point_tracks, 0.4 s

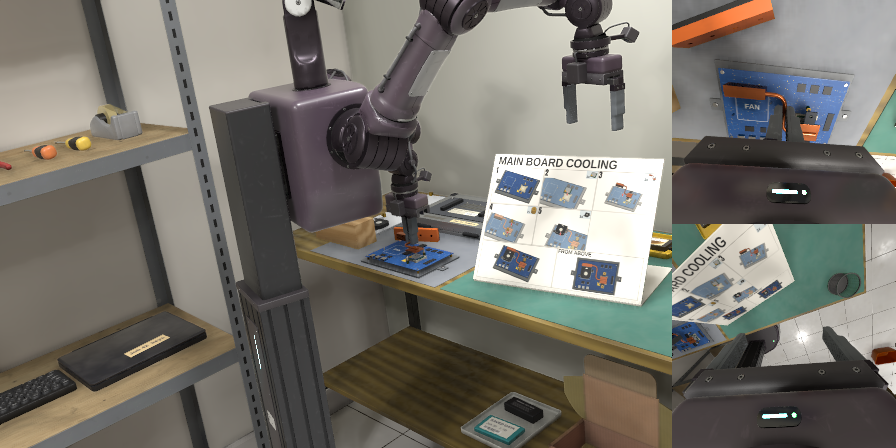R 485 -195 1407, 15 94 31, 40 23 -89, 110. L 196 38 1928, 16 94 31, 64 14 -76, 5. Base. Camera 717, -15 -94 -31
0: (589.9, 54.9, 1.370)
1: (569.3, 115.7, 1.465)
2: (618.3, 122.9, 1.349)
10: (404.7, 193.7, 1.891)
11: (414.4, 238.6, 1.918)
12: (407.5, 237.1, 1.937)
base: (0.000, 0.000, 0.000)

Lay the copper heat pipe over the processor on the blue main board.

0: (589.9, 54.9, 1.370)
1: (569.3, 115.7, 1.464)
2: (618.3, 123.0, 1.349)
10: (405.3, 196.1, 1.893)
11: (415.1, 240.9, 1.920)
12: (408.0, 239.3, 1.939)
